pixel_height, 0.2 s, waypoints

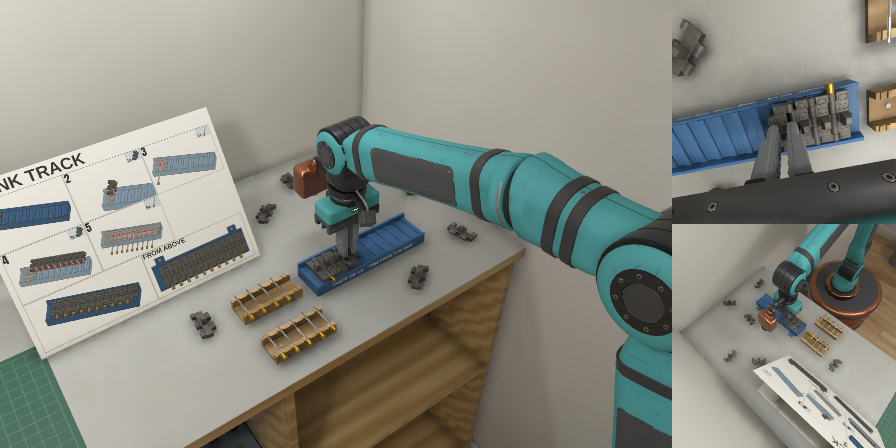R 17 773 865, 0 100 0, -81 0 -58, 9. Camera 824, 0 64 77, 100 0 0

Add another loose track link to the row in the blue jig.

R345248047500500500491
